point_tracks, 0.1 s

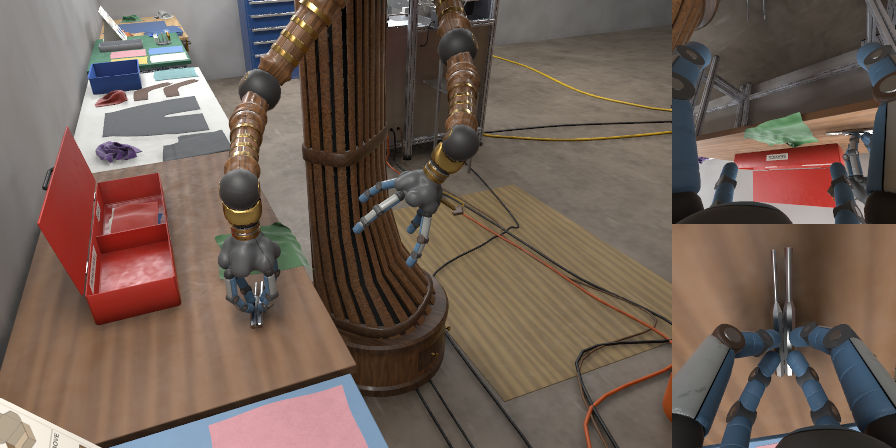R -180 175 1127, 3 86 51, 75 31 -58, 18, tips 0 -19 179, 21 0 179, 0 19 179, -20 0 179. L 131 10 1266, -54 69 49, 50 73 -48, 195, tips 0 109 179, 110 0 179, 0 -110 179, -110 0 179. Base. Camera 1599, -3 -86 -51
0: (248.9, 256.4, 1.066)
1: (249.9, 296.8, 1.138)
2: (261.0, 303.6, 1.116)
3: (0.000, -0.019, 0.179)
4: (0.021, 0.000, 0.179)
5: (0.000, 0.019, 0.179)
6: (-0.020, 0.000, 0.179)
10: (415.6, 193.2, 1.207)
11: (410.4, 259.2, 1.215)
12: (364.2, 197.2, 1.317)
13: (0.000, 0.109, 0.179)
14: (0.110, 0.000, 0.179)
15: (0.000, -0.110, 0.179)
16: (-0.110, 0.000, 0.179)
base: (0.000, 0.000, 0.000)

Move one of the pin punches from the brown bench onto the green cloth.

0: (249.1, 257.4, 1.067)
1: (251.2, 298.4, 1.137)
2: (260.1, 303.8, 1.119)
3: (0.000, -0.015, 0.179)
4: (0.019, 0.000, 0.178)
5: (0.000, 0.015, 0.179)
6: (-0.018, 0.000, 0.179)
10: (415.5, 193.2, 1.207)
11: (410.4, 259.3, 1.214)
12: (364.2, 197.2, 1.317)
